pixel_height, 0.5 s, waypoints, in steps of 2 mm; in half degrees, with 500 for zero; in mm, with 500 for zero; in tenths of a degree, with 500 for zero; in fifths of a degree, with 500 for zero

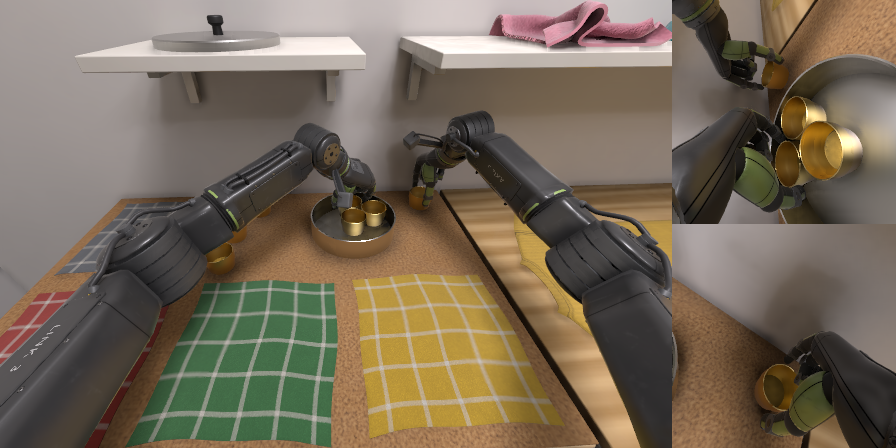R 217 381 617, -5 100 -1, -6 0 100, 48, tips 15 4 124, 15 90 125, 6 44 74, -10 40 66, -22 39 59. L 36 374 566, -17 90 40, -92 0 -39, 41, tips 15 -9 124, 15 -84 125, 6 -44 70, -10 -41 61, -22 -40 55. Base. Head -3 38. Camera 1222, 0 62 79, 100 0 0

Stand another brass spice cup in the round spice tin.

R419191420500500500499t500500500i500500500m500500500r500500499l500500500 L350196430500500500504t501503500i500497500m500501504r500500504l500500504 B500500500
